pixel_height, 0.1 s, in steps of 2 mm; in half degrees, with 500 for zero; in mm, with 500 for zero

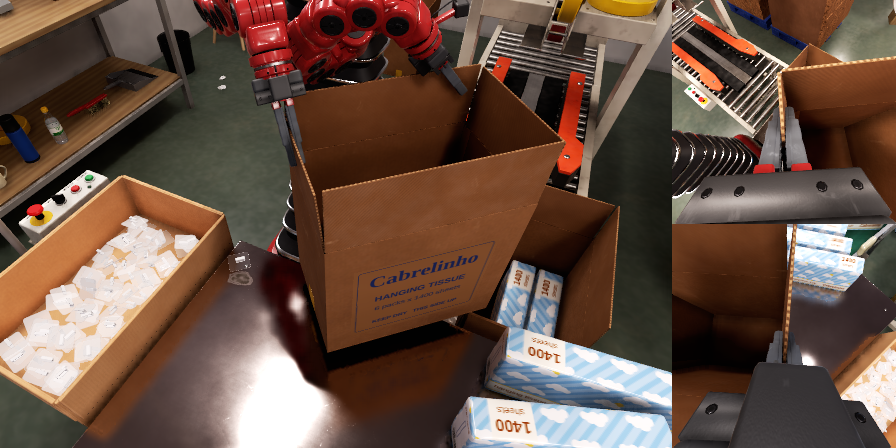R -67 472 573, 22 84 -49, -95 8 -29, 4. L 257 467 797, 64 74 20, 29 1 -96, 4. Camera 1731, 0 75 67, 100 0 0

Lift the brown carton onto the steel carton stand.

R322154632499479499496 L452070634502477500496
